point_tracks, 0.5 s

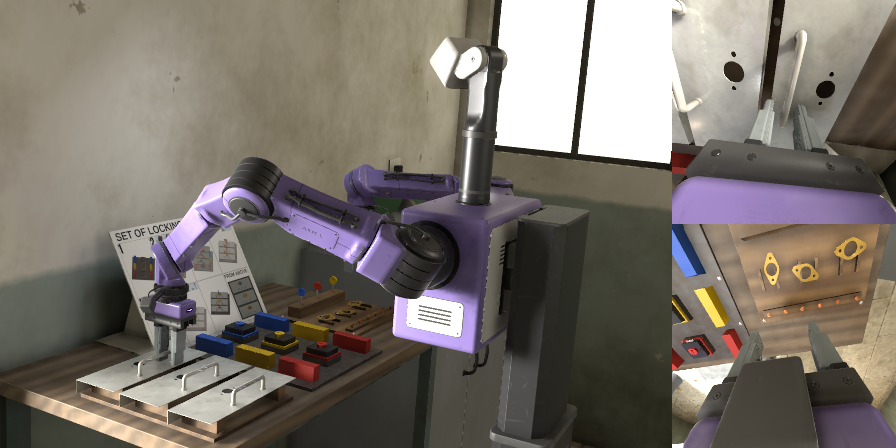R 54 103 2171, -6 98 19, 52 -13 84, 66. L -340 270 1761, -6 98 19, -86 -15 49, 30. Base. Camera 667, 6 -98 -19
0: (359.5, 216.9, 2.148)
1: (347.7, 266.7, 2.134)
2: (364.9, 260.9, 2.207)
10: (170.0, 298.6, 1.738)
11: (159.4, 352.6, 1.773)
12: (178.1, 358.0, 1.749)
base: (0.000, 0.000, 0.000)

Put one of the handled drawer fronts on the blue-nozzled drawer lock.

0: (359.4, 217.0, 2.148)
1: (347.7, 266.8, 2.135)
2: (364.9, 260.9, 2.207)
10: (170.0, 298.2, 1.738)
11: (164.9, 353.7, 1.766)
12: (172.4, 355.9, 1.756)
